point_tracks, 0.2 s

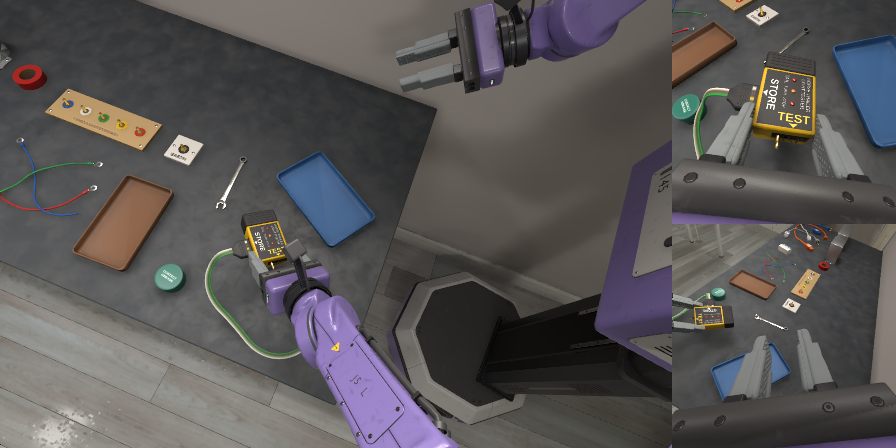R 104 -224 522, -92 13 36, -12 -99 5, 30. L -109 57 627, -49 -40 78, 87 -18 45, 60. Camera 705, 9 -41 -91
0: (495.8, 43.2, 0.479)
1: (408.7, 85.7, 0.521)
2: (404.1, 52.6, 0.524)
10: (301.0, 293.6, 0.534)
11: (293.6, 250.9, 0.645)
12: (250.2, 261.1, 0.609)

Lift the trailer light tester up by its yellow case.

0: (495.7, 43.4, 0.479)
1: (408.6, 85.7, 0.521)
2: (404.1, 52.7, 0.524)
10: (304.8, 279.2, 0.523)
11: (293.2, 246.5, 0.638)
12: (256.5, 242.2, 0.598)
